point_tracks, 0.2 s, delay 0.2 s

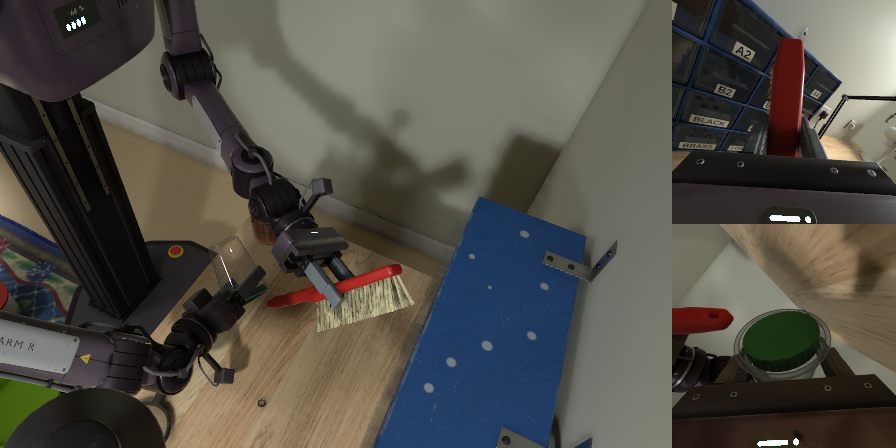R -164 101 854, 43 -54 72, -68 33 65, 77. L 15 104 698, 56 68 -47, -68 5 -73, 36. Camera 1546, 7 -64 -77
0: (200.4, 326.2, 0.767)
1: (258.7, 272.3, 0.822)
2: (228.5, 286.1, 0.885)
10: (301.4, 237.2, 0.755)
11: (331.9, 297.1, 0.678)
12: (357.3, 291.0, 0.718)

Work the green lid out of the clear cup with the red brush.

0: (200.3, 326.0, 0.767)
1: (258.0, 272.4, 0.824)
2: (228.9, 285.7, 0.884)
10: (298.8, 227.7, 0.755)
11: (331.4, 286.1, 0.681)
12: (352.4, 281.5, 0.715)
